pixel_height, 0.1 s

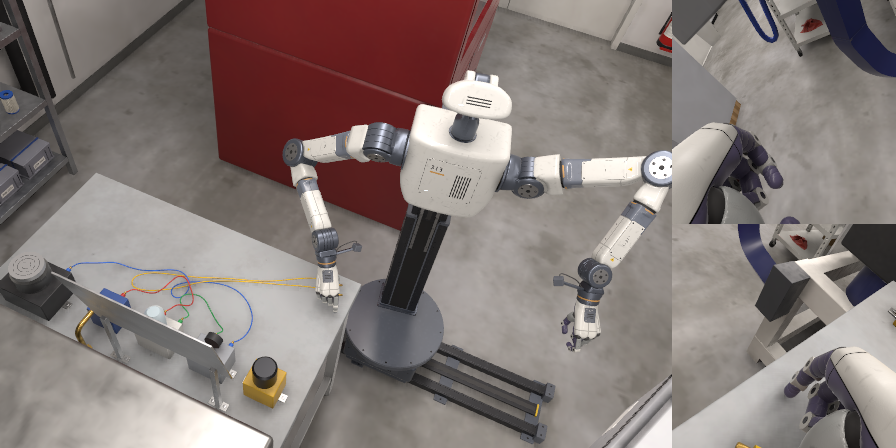R 155 1664 1013, 17 99 1, 1 1 -100, 48, tips 15 4 124, 15 90 125, 7 43 74, -10 40 66, -22 39 60. L 805 1449 784, -9 100 0, -3 0 100, 14, tips 18 -27 107, 17 -68 108, 7 -44 75, -10 -40 66, -22 -39 60. Base. Camera 1681, 7 78 62, 100 -9 0

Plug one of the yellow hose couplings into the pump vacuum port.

R334298016500500500500t500501499i500499498m500500500r500500500l500500500 L565339232500500500499t500500500i500499500m500500500r500500499l500500500 B500500500
